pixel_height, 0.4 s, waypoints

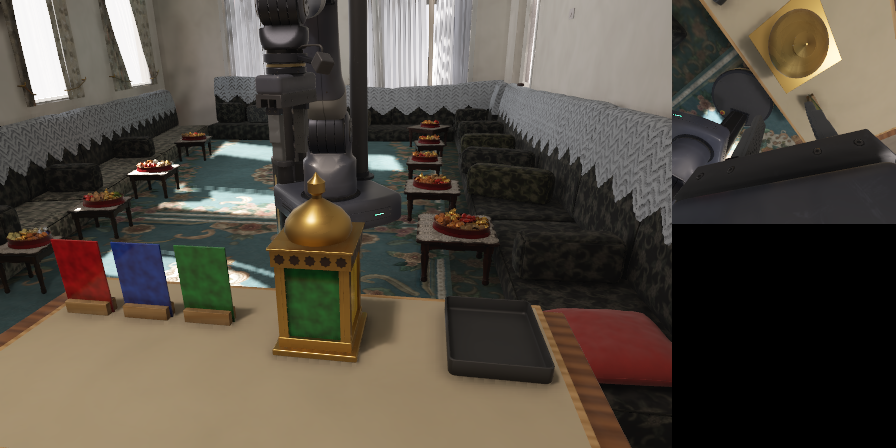R -80 147 781, 0 100 0, -45 0 -89, 60. Base. Camera 474, -1 34 94, 100 3 0

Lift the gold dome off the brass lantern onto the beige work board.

R309152335500470500500 B500500500
